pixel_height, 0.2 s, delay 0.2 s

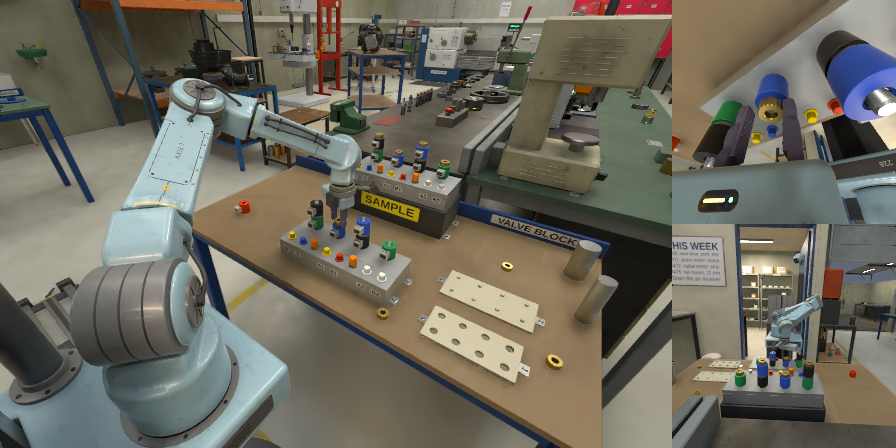R 17 456 708, 0 100 0, 55 0 -83, 35. Base. Camera 572, 0 55 84, 100 0 0

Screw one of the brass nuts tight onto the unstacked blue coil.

R343221115500469500500 B500500500
